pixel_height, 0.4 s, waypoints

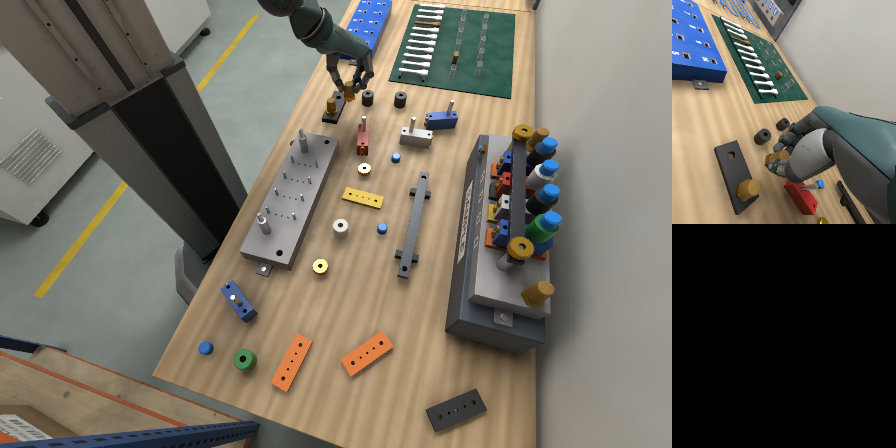R 6 445 608, 0 100 0, 98 0 22, 12, tips 15 32 124, 21 58 125, 4 61 125. Base. Camera 524, -4 86 50, 100 5 0

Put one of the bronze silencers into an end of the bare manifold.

R333108089500525500488t501512497i499493498m500495498 B500500500
